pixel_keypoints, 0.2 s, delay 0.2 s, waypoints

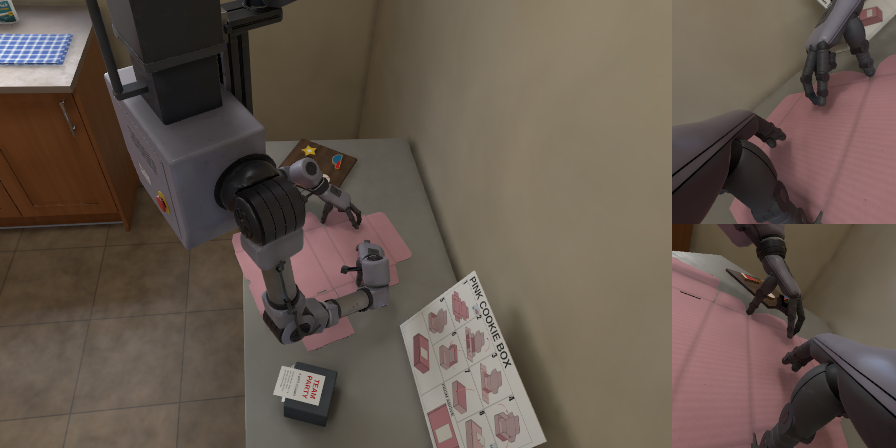R 75 129 1517, -15 49 86, 10 -85 51, 96, tips 15 -12 123, 26 105 124, 5 106 125, -11 40 66, -27 38 60. L 13 -5 1624, 7 73 68, -98 -9 19, 96, tips 14 12 123, 26 -105 124, 5 -106 125, -11 -40 66, -27 -38 60. Base. Camera 1252, 8 -64 -76

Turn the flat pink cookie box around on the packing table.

R508553475500604477504553477t502502501r500500500l500500501 L491468485477506486511511485t504499500i500500500m500500500r500501500l500500501 B500500500
